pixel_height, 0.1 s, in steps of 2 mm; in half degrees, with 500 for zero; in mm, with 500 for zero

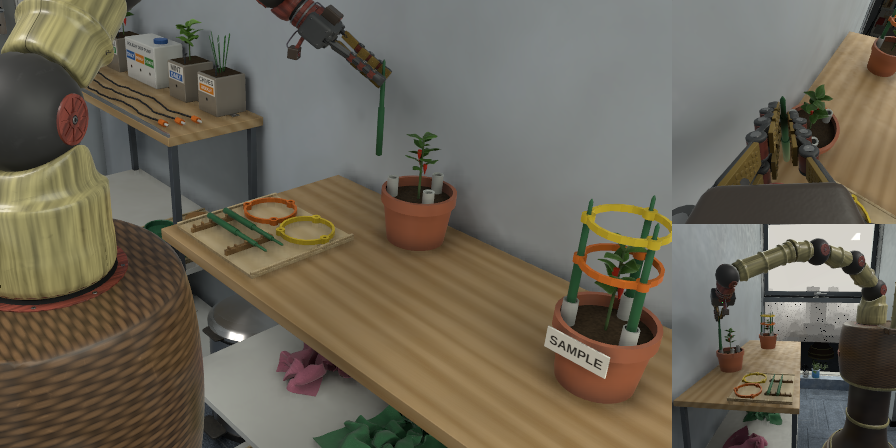R 97 382 1465, 79 57 -22, -27 0 -96, 9. Camera 1501, 1 44 90, 100 -3 0

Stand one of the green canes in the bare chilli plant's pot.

R395078558500500500491
